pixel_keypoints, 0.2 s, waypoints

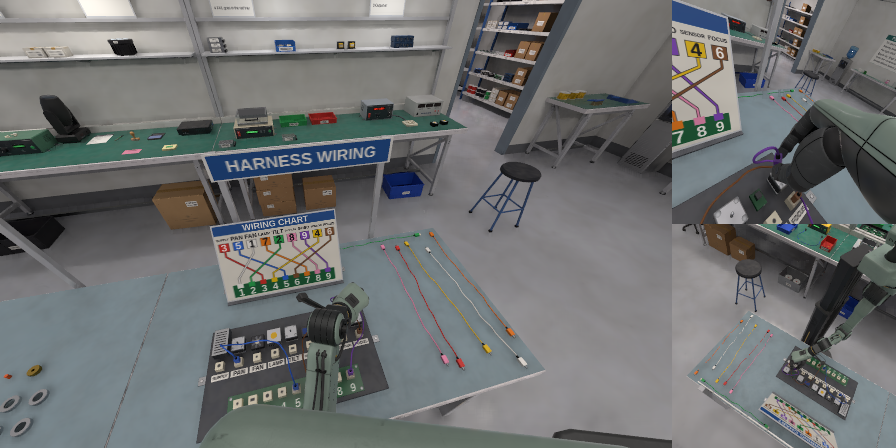R 27 263 776, -11 52 85, 70 -56 43, 3, tips 18 39 148, 23 68 150, 8 54 76, -13 52 67. Base. Head -85 42. Camera 1661, 0 -74 -67

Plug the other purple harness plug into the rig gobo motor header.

R509621471501631484504628476t503516495i502484494m500499501r500500500 B500500500 E501500
